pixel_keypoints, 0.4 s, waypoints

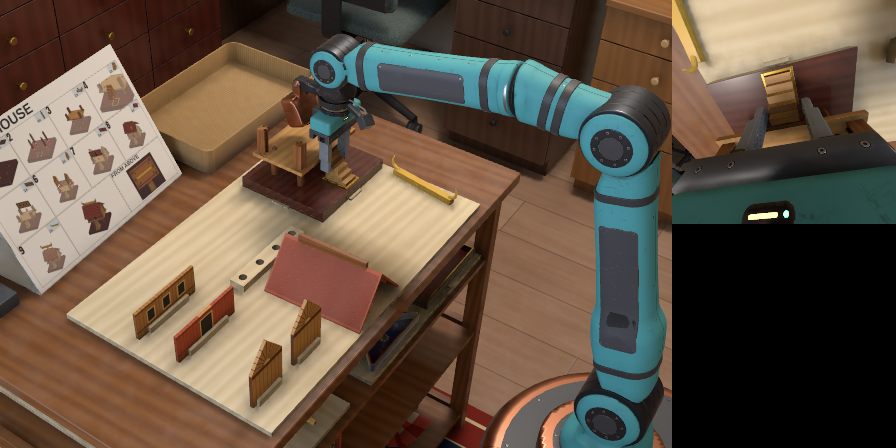R -4 -131 1977, -3 77 64, -56 52 -64, 48. Base. Camera 2116, 2 -76 -64

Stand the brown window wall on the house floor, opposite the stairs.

R497272467505339469486363468 B500500500
